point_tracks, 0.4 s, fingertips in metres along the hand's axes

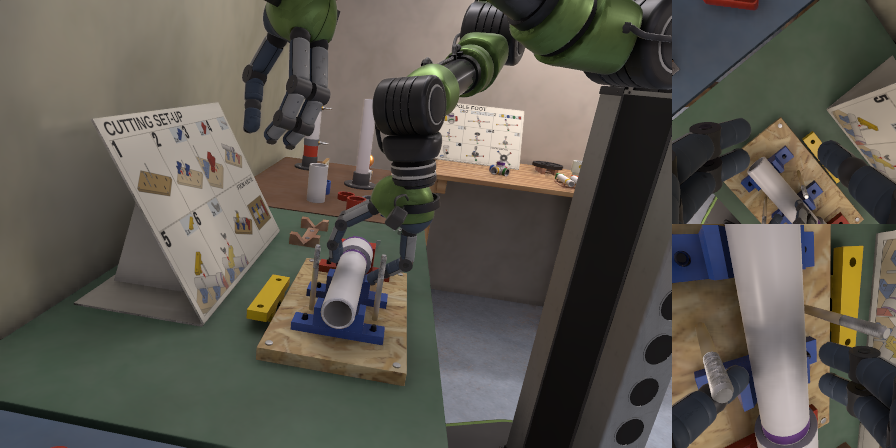R 31 57 697, -54 75 38, -82 -57 -5, 47, tips 0 -33 145, 12 32 147, -12 31 147. L -70 -104 495, -31 93 18, -60 -34 72, 45, tips 0 32 146, 12 -31 147, -12 -31 147. Base. Camera 1135, 11 -95 -31
0: (405.1, 198.9, 0.651)
1: (374.5, 274.7, 0.699)
2: (337.2, 248.9, 0.695)
3 thumb: (0.000, -0.033, 0.145)
4 index: (0.012, 0.032, 0.147)
5 middle: (-0.012, 0.031, 0.147)
10: (301.4, 5.4, 0.473)
11: (252.2, 117.1, 0.518)
12: (283.7, 129.0, 0.471)
13 thumb: (0.000, 0.032, 0.146)
14 index: (0.012, -0.031, 0.147)
15 middle: (-0.012, -0.031, 0.147)
base: (0.000, 0.000, 0.000)

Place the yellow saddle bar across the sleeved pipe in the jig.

0: (413.0, 171.2, 0.714)
1: (390.6, 244.5, 0.762)
2: (353.5, 222.5, 0.759)
3 thumb: (0.000, -0.033, 0.146)
5 middle: (-0.012, 0.032, 0.147)
10: (289.9, 65.8, 0.524)
11: (249.4, 165.6, 0.567)
12: (287.8, 179.1, 0.528)
